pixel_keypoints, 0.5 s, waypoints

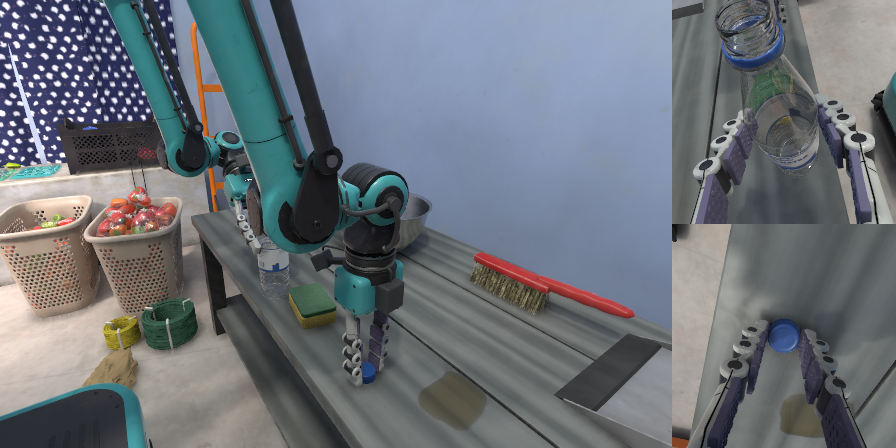R 43 202 511, 0 93 37, 77 -23 60, 30. L -126 30 691, 46 78 -42, -82 20 -53, 56. Camera 398, 0 -93 -36

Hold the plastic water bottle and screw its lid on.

R501386498498514509502507486 L413454500419528503451516498
